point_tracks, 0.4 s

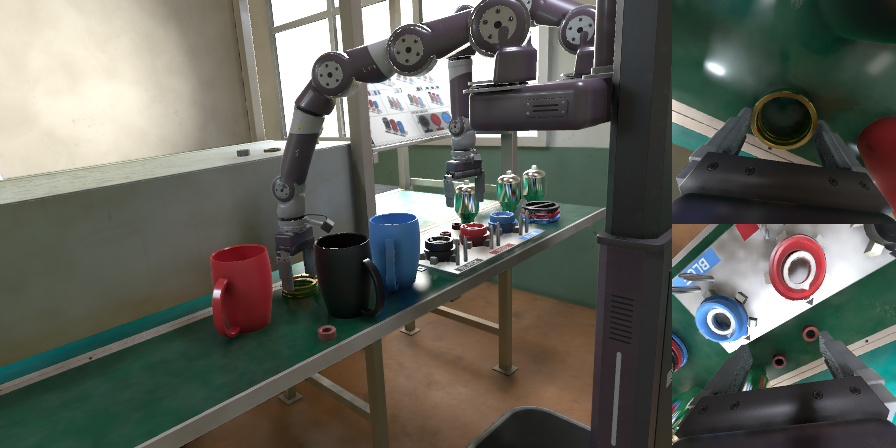R 389 -71 1431, 10 96 25, -93 18 -31, 94. L -88 131 1148, 9 96 25, -49 26 -83, 87. Base. Camera 1197, -9 -96 -25
0: (462.8, 159.7, 1.401)
1: (479.9, 196.3, 1.449)
2: (447.8, 202.4, 1.413)
10: (292.9, 229.4, 1.118)
11: (285.8, 285.3, 1.103)
12: (310.5, 269.4, 1.192)
base: (0.000, 0.000, 0.000)

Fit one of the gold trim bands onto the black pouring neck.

0: (462.8, 159.7, 1.400)
1: (479.9, 196.2, 1.448)
2: (447.8, 202.4, 1.413)
10: (304.9, 202.4, 1.114)
11: (298.5, 257.8, 1.102)
12: (321.4, 244.6, 1.187)
